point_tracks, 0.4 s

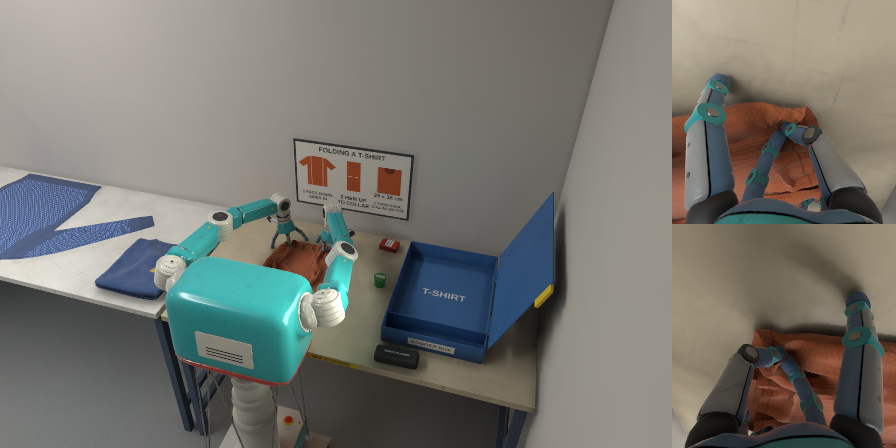R -28 114 2333, -7 75 66, -74 40 -54, 0, tips 0 -7 121, 82 0 119, 0 2 118, -76 0 122. L -202 83 2370, 13 79 59, -19 -57 80, 0, tips 0 6 125, 76 0 122, 0 -6 123, -75 0 122. Base. Camera 1456, -1 -82 -58
0: (330.2, 228.7, 2.255)
1: (330.2, 248.6, 2.339)
2: (326.8, 250.6, 2.328)
3: (0.000, -0.007, 0.121)
4: (0.082, 0.000, 0.119)
5: (0.000, 0.002, 0.118)
6: (-0.076, 0.000, 0.122)
10: (283.5, 220.0, 2.299)
11: (288.4, 240.6, 2.378)
12: (288.9, 243.4, 2.362)
13: (0.000, 0.006, 0.125)
14: (0.076, 0.000, 0.122)
15: (0.000, -0.006, 0.123)
16: (-0.075, 0.000, 0.122)
base: (0.000, 0.000, 0.000)

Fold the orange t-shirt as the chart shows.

0: (330.1, 228.5, 2.254)
1: (330.0, 248.3, 2.338)
2: (326.5, 250.3, 2.327)
3: (0.000, 0.015, 0.104)
4: (0.080, 0.000, 0.120)
5: (0.000, -0.024, 0.094)
10: (283.5, 219.4, 2.298)
11: (288.4, 240.0, 2.377)
12: (289.0, 242.7, 2.361)
13: (0.000, -0.025, 0.098)
14: (0.075, 0.000, 0.122)
15: (0.000, 0.031, 0.087)
16: (-0.076, 0.000, 0.122)
